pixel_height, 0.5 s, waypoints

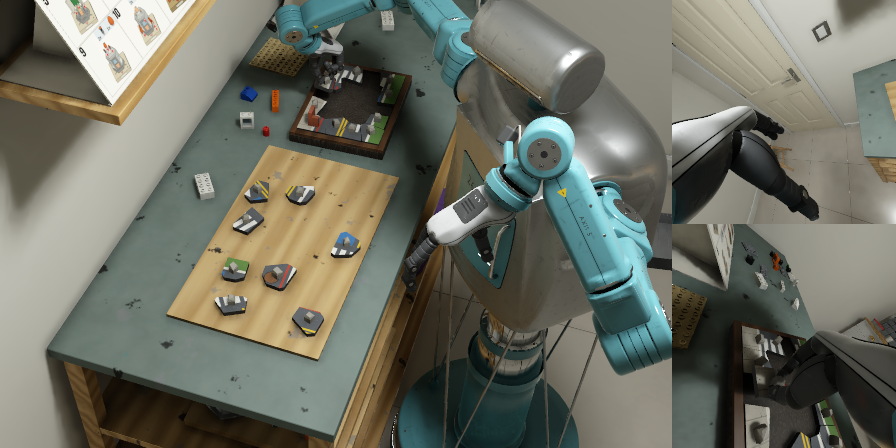R 3 1422 1868, 0 100 0, 83 0 55, 4, tips 15 33 125, 15 62 125, 7 43 72. L 172 976 868, 0 100 0, 93 0 37, 96, tips 15 12 123, 21 -106 124, 4 -106 125. Base. Camera 1509, 1 72 70, 100 -2 0

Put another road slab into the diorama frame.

R324086058500503501498t500501500i500500500m500501500 L448265532
